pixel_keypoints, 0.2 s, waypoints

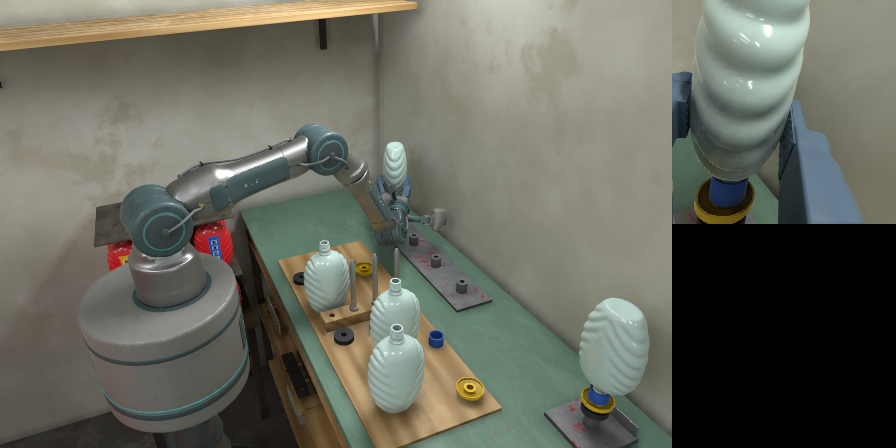R 226 -137 1634, 27 -66 70, 96 13 -25, 75. Base. Camera 867, -5 -87 -49

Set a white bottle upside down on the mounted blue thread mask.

R562470499552432500586438498 B500500500
